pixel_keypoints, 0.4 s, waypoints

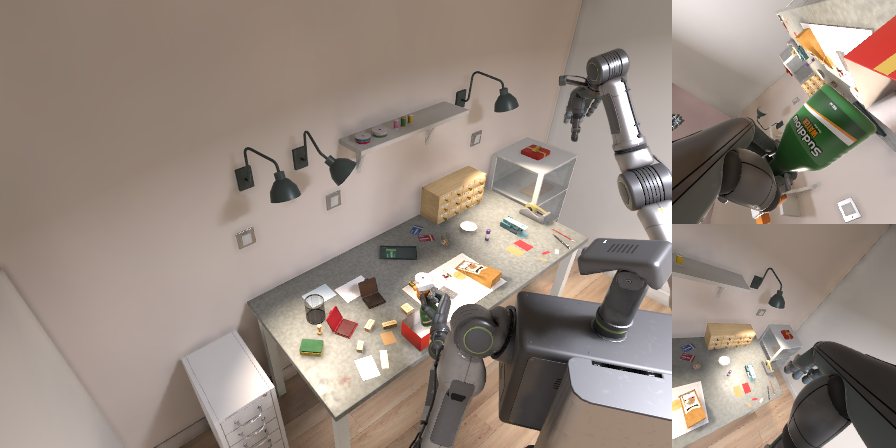R 733 -300 1332, 6 81 58, 29 -57 77, 114, tips 18 -13 147, 25 124 148, 5 125 149, -15 125 145, -33 123 122. L 302 244 1538, -60 -54 59, -80 49 -36, 0, tips 20 -58 143, 28 -63 148, 9 -59 147, -12 -51 66, -26 -50 60. Camera 2020, -6 -81 -59

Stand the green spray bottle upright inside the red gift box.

R744298500736368500730343500 L608633500580603499586596501t499474486i493527485m497508496r500500500l501500500
